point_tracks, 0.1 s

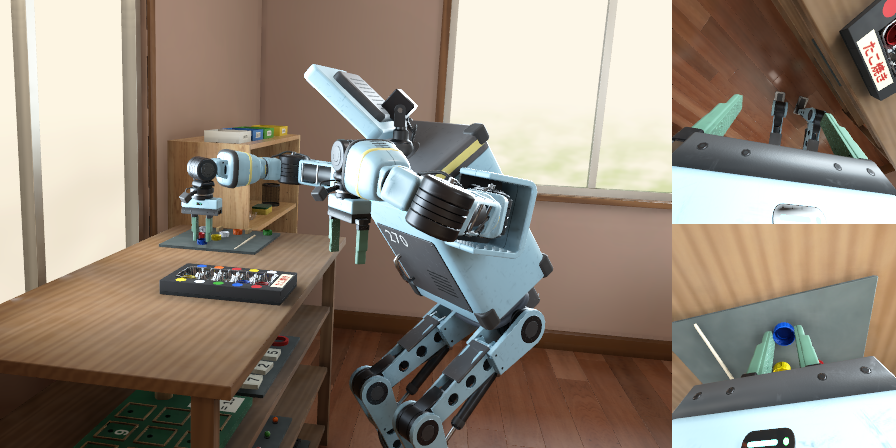R -405 40 1948, -4 98 20, -99 -7 15, 29. L 24 61 1395, -5 98 18, -45 -18 87, 110. Base. Camera 453, 4 -98 -19
0: (201.2, 197.1, 1.924)
1: (208.9, 236.7, 1.945)
2: (193.5, 235.5, 1.952)
10: (348.7, 196.3, 1.374)
11: (332.4, 244.7, 1.452)
12: (360.6, 257.9, 1.339)
base: (0.000, 0.000, 0.000)

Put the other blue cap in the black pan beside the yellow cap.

0: (201.1, 193.4, 1.921)
1: (207.9, 233.1, 1.942)
2: (194.3, 232.1, 1.949)
10: (348.6, 196.3, 1.374)
11: (332.3, 244.8, 1.452)
12: (360.5, 257.9, 1.339)
